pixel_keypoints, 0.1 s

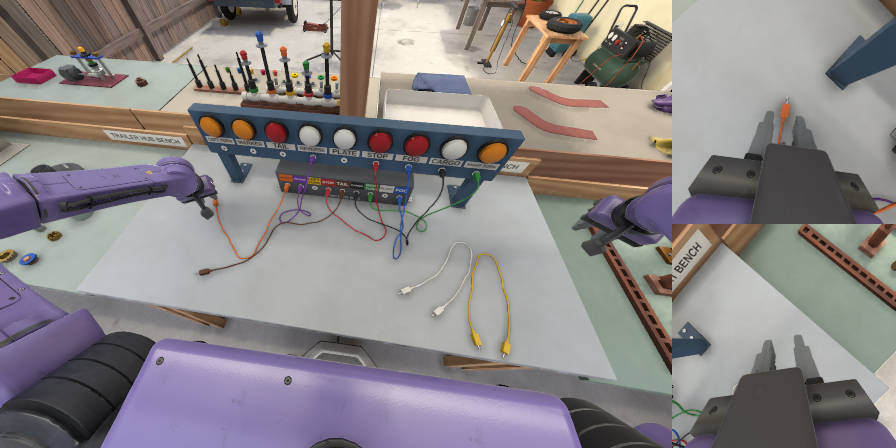R 591 13 522, 36 20 91, 68 61 -41, 29. L -421 -89 735, -20 11 97, 91 -35 23, 29. Base. Head 7 56. Camera 624, 0 -56 -83

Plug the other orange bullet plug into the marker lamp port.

R794490500 L361450546383459539368465541 B500500500
